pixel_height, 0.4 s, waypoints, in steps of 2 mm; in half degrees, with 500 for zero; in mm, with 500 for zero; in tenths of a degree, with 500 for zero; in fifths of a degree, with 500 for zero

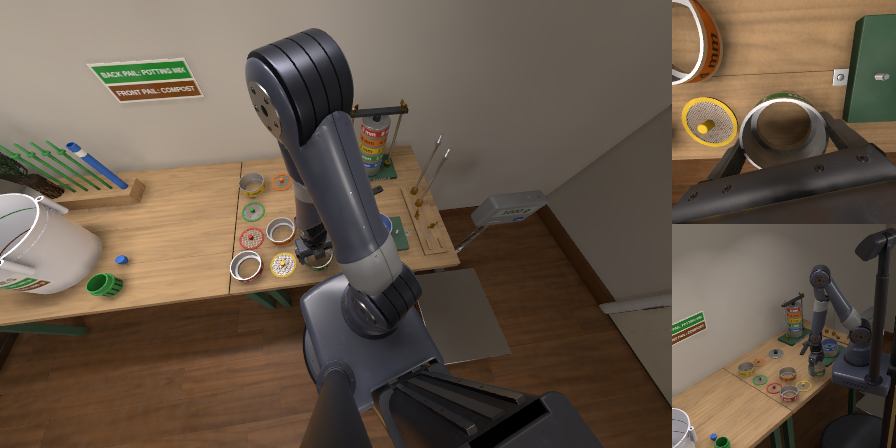R -60 708 277, 0 100 0, 93 0 37, 99. Base. Head -23 61. Camera 1555, 0 87 49, 100 0 0

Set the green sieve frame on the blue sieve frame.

R351229473500500500492 B500500500
